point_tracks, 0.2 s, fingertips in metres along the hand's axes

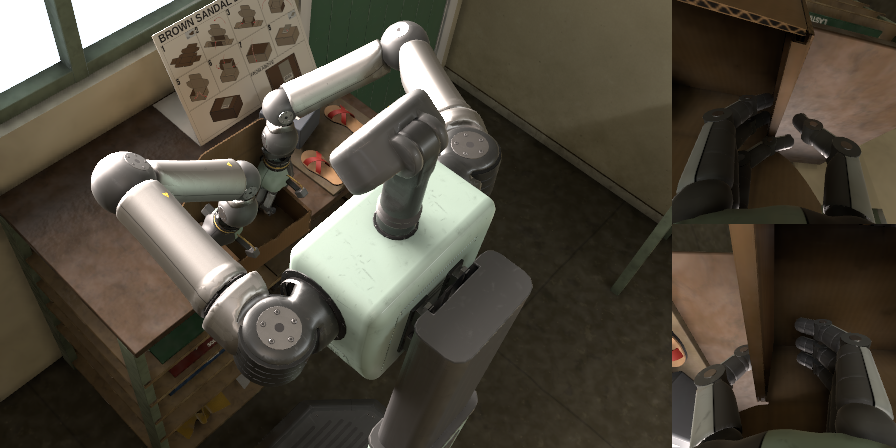R -154 -62 1836, -15 52 84, -62 61 -49, 35, tips 0 -32 144, 23 21 144, 0 21 144, -23 22 144. L -280 39 1710, -38 30 87, -61 63 -48, 24, tips 0 19 144, 23 -20 147, 0 -23 148, -23 6 134. Base. Camera 2348, 8 -58 -81
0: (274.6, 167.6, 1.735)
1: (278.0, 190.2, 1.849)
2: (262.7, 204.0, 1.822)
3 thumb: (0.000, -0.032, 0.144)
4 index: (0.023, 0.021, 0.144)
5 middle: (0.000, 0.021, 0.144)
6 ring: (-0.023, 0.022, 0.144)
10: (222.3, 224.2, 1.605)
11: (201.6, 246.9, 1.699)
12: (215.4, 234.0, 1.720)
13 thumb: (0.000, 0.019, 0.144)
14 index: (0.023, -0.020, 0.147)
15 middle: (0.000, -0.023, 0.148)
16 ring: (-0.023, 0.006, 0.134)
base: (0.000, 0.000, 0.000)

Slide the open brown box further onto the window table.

0: (272.5, 165.9, 1.731)
1: (270.3, 191.6, 1.839)
2: (263.5, 197.7, 1.827)
3 thumb: (0.000, -0.008, 0.137)
4 index: (0.023, 0.013, 0.143)
5 middle: (0.000, 0.013, 0.143)
6 ring: (-0.023, 0.013, 0.144)
10: (216.7, 223.1, 1.623)
11: (205.3, 249.8, 1.720)
12: (214.0, 241.8, 1.734)
13 thumb: (0.000, 0.021, 0.145)
14 index: (0.023, -0.017, 0.146)
15 middle: (0.000, -0.014, 0.146)
16 ring: (-0.023, -0.028, 0.148)
